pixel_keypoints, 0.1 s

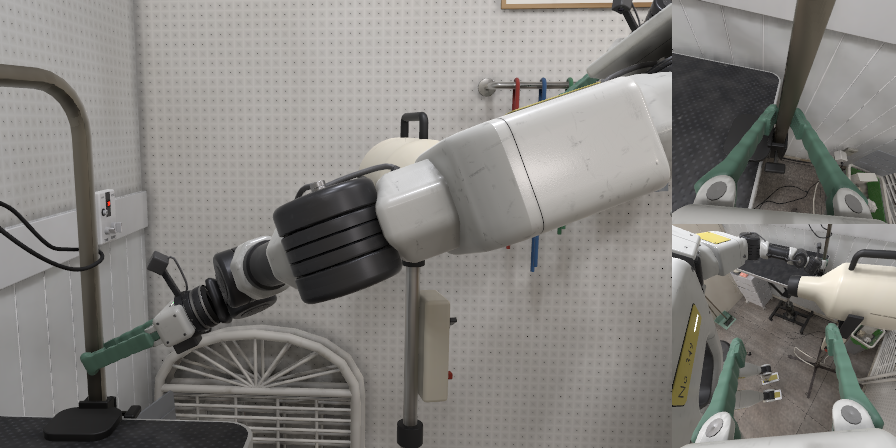R 448 -210 1069, -65 67 -37, -58 -12 80, 124. L -356 200 944, -90 43 7, 0 -15 99, 20. Camera 1321, 0 -99 -15

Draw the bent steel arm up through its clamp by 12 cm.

R798253500806311500728315500 L333589491263636481258642502
